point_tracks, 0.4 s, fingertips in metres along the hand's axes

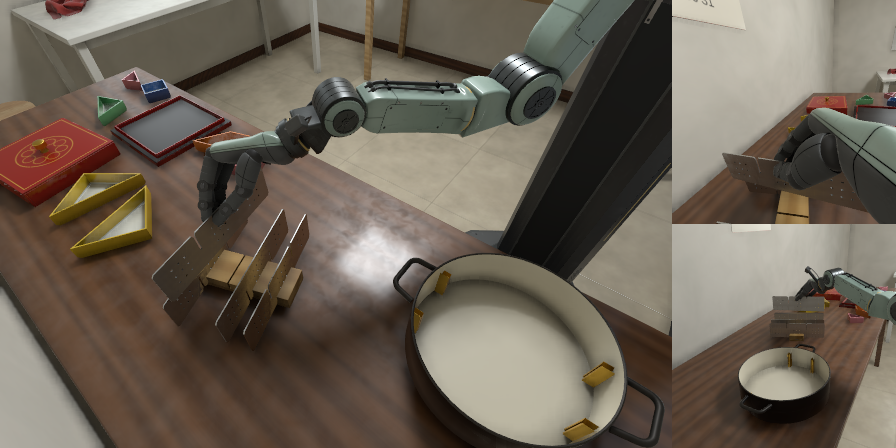R -197 -17 577, -38 92 13, -89 -40 21, 0, tips 20 49 148, 27 66 150, 6 64 149, -16 62 145. Base. Camera 596, -3 -67 -75
0: (240.4, 143.9, 0.561)
1: (220.4, 215.3, 0.574)
2: (210.5, 210.6, 0.579)
3 thumb: (0.020, 0.049, 0.148)
4 index: (0.027, 0.066, 0.150)
5 middle: (0.006, 0.064, 0.149)
6 ring: (-0.016, 0.062, 0.145)
base: (0.000, 0.000, 0.000)

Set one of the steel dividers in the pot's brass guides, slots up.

0: (247.4, 144.7, 0.556)
1: (229.7, 217.6, 0.568)
2: (219.2, 213.3, 0.571)
3 thumb: (0.022, 0.065, 0.142)
4 index: (0.027, 0.057, 0.148)
5 middle: (0.006, 0.061, 0.148)
6 ring: (-0.015, 0.061, 0.144)
